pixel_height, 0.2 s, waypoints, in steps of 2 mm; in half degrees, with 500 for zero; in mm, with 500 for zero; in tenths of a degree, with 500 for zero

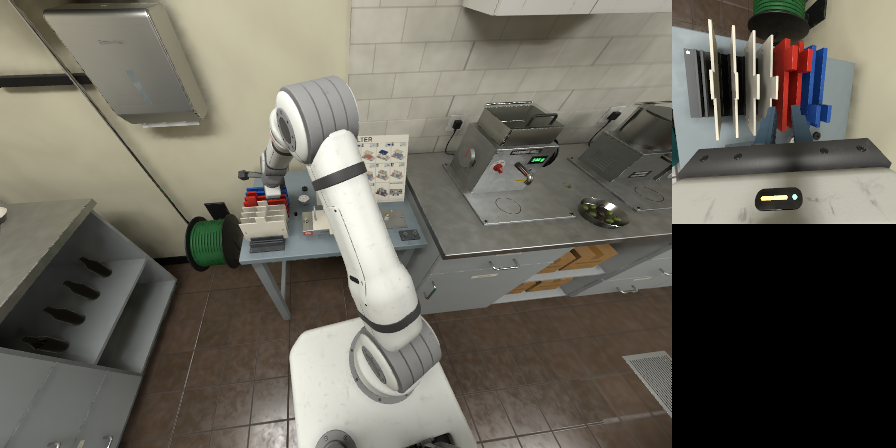R -256 584 632, -34 87 36, -22 -45 87, 19. Base. Camera 1620, 0 77 64, 100 0 0

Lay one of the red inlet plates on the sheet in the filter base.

R258191518474506512500 B500500500
